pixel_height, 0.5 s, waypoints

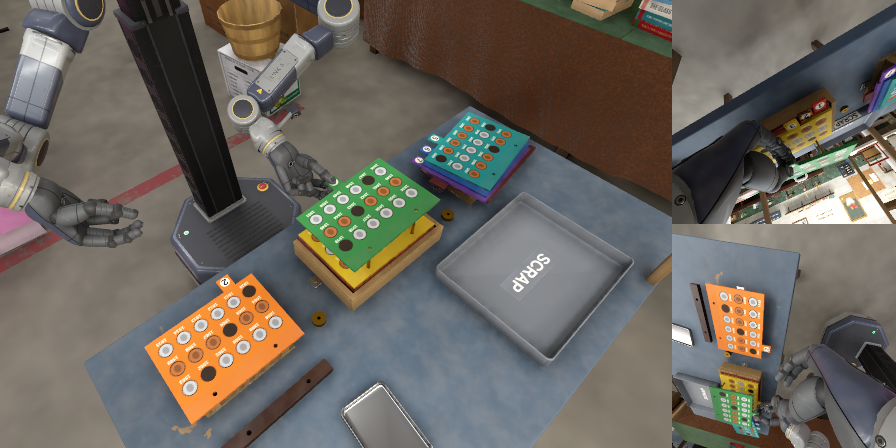R -335 514 414, 96 20 20, -20 98 -4, 19, tips 15 30 124, 24 64 125, 6 64 125, -10 40 66, -22 40 59. L -21 616 591, 76 -22 -61, -12 -97 20, 0, tips 14 -39 124, 24 -51 125, 7 -54 123, -10 -42 56, -22 -42 51. Base. Camera 727, -2 79 62, 100 2 0

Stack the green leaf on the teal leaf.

R130221213500500500501t500500500i500501500m500500499r500500500l500500500 L330178124499500499500t510455470i493525486m498518489r500499499l500500500 B500500500
